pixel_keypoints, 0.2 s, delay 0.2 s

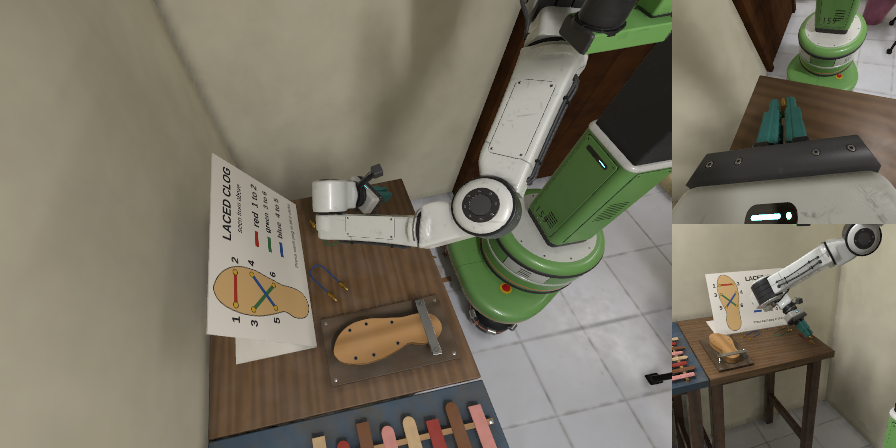R 135 -83 893, 67 -8 74, 57 68 -45, 10. Base. Camera 790, -7 -53 -85

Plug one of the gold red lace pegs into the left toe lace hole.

R525470371541476403545486410 B500500500
